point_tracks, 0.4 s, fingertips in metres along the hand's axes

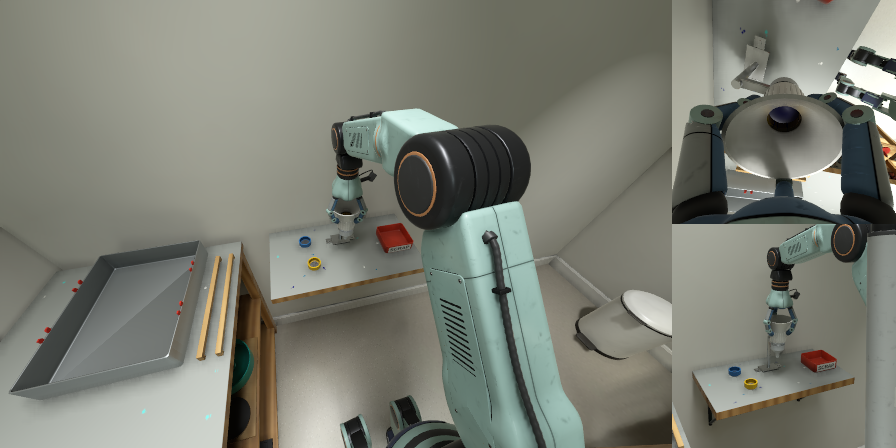R 32 -26 714, 0 73 68, 3 68 -73, 53, tips 0 -35 146, 31 17 146, -29 17 146. Camera 658, 0 -73 -69
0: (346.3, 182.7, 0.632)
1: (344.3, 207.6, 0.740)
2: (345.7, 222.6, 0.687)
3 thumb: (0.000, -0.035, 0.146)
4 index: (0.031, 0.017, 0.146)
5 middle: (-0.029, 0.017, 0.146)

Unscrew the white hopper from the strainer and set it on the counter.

0: (346.3, 182.1, 0.630)
1: (351.9, 206.9, 0.739)
2: (337.7, 222.2, 0.685)
3 thumb: (0.000, -0.043, 0.146)
4 index: (0.036, 0.021, 0.146)
5 middle: (-0.036, 0.021, 0.146)
